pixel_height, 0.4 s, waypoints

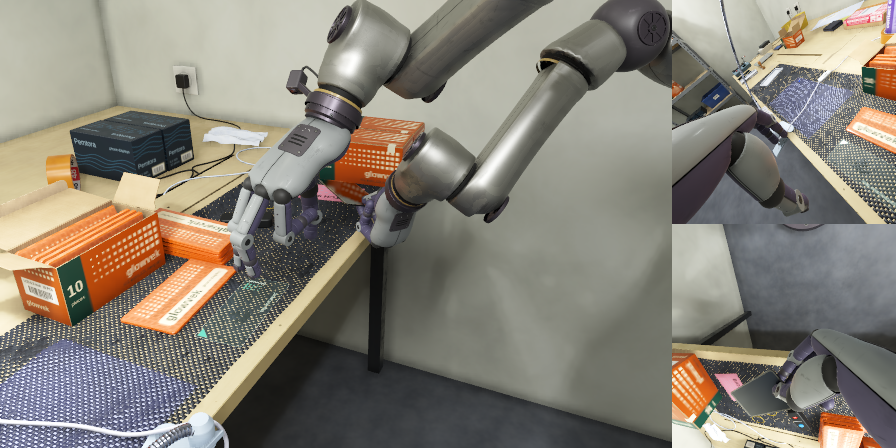R 53 395 851, -44 14 89, 5 99 -13, 0, tips 18 43 136, 23 58 137, 5 54 137, -11 28 71. L -66 311 565, -5 100 4, 64 0 77, 88, tips 16 1 137, 27 -104 138, 5 -104 138, -11 -30 88. Camera 469, 0 45 89, 100 0 0

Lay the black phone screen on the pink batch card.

R363170101482453484500t502535482i498481491m500483489r500500500 L280244157500500500499t500500500i500500500m500500500r500500500
